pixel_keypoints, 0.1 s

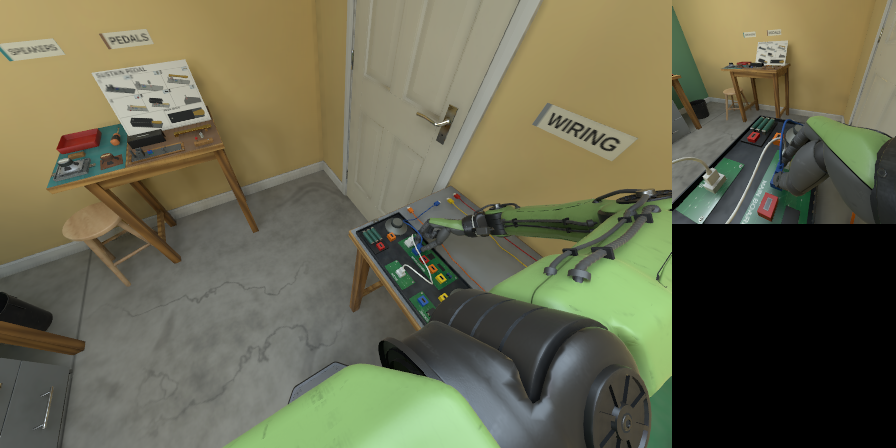R 277 68 724, -48 75 46, -54 -66 52, 3, tips 15 36 124, 16 61 126, 7 45 62, -10 43 56. Base. Head -29 52. Camera 657, 0 -62 -78

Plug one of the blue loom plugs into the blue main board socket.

R609489502584533507582528500t501512496i502486496m500500500r500500500 B500500500
